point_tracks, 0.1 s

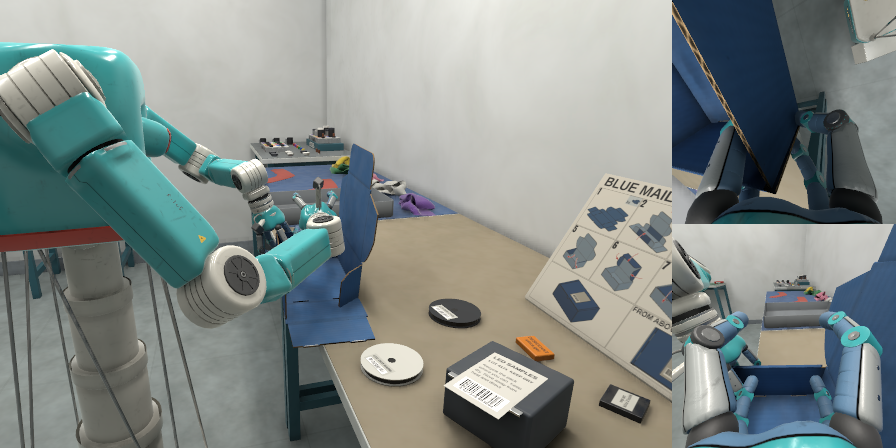R -53 -28 1064, -16 -25 96, 71 65 28, 99, tips 0 -57 123, 56 0 123, 0 56 123, -56 0 123. L -139 75 1141, 33 89 30, -73 45 -52, 21, tips 0 24 122, 15 0 120, 0 -11 119, -6 0 116. Base. Camera 1229, 0 -96 -29
0: (318.9, 223.6, 0.950)
1: (294.6, 194.7, 1.047)
2: (330.3, 227.2, 1.081)
3: (0.000, -0.057, 0.123)
4: (0.056, 0.000, 0.123)
5: (0.000, 0.056, 0.123)
6: (-0.056, 0.000, 0.123)
10: (263.3, 210.0, 1.104)
11: (274.7, 256.0, 1.130)
12: (287.4, 248.2, 1.151)
13: (0.000, 0.024, 0.122)
14: (0.015, 0.000, 0.120)
15: (0.000, -0.011, 0.119)
16: (-0.006, 0.000, 0.116)
base: (0.000, 0.000, 0.000)

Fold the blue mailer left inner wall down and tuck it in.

0: (318.6, 220.6, 0.995)
1: (296.3, 191.3, 1.092)
2: (330.5, 222.5, 1.127)
4: (0.057, 0.000, 0.123)
5: (0.000, 0.056, 0.124)
10: (263.4, 210.5, 1.104)
11: (277.3, 254.9, 1.134)
12: (285.4, 249.9, 1.148)
13: (0.000, 0.015, 0.119)
14: (0.003, -0.003, 0.113)
15: (0.001, -0.004, 0.115)
16: (-0.001, -0.003, 0.113)
